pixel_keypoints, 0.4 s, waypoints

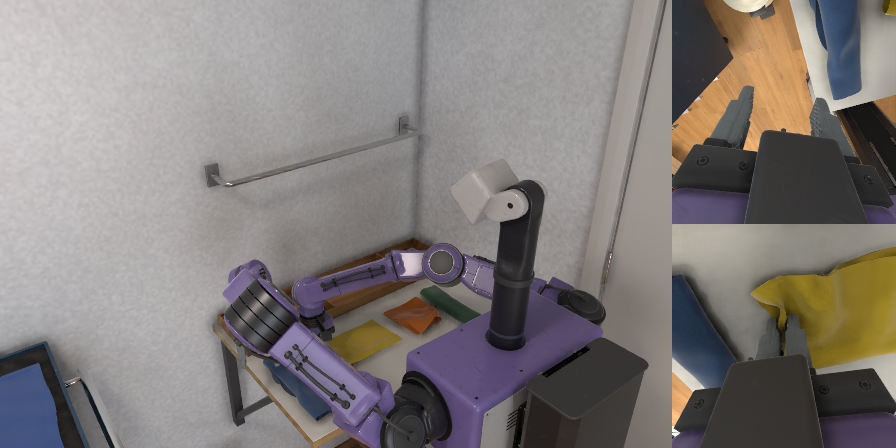R -48 350 1498, 8 88 47, 81 -33 47, 10. L -171 306 1287, 4 89 45, 100 -7 6, 64. Base. Camera 1001, -3 -89 -45

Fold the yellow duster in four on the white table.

R476643501478700503484694500 L419636501 B500500500
